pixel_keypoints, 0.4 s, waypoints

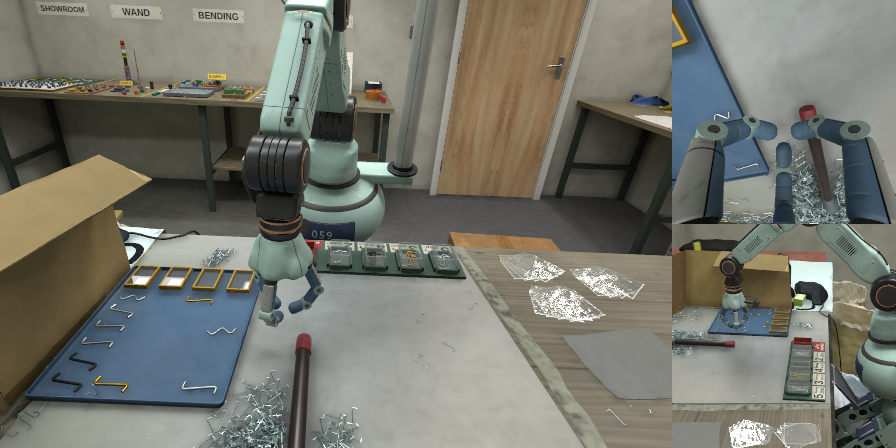R -86 143 646, -4 89 46, 70 36 -62, 18, tips 0 -17 132, 15 9 133, -15 8 133. Base. Camera 488, 4 -89 -45

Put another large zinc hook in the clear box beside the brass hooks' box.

R375579398383665418383696393t500500500i500500500m500500500 B500500500
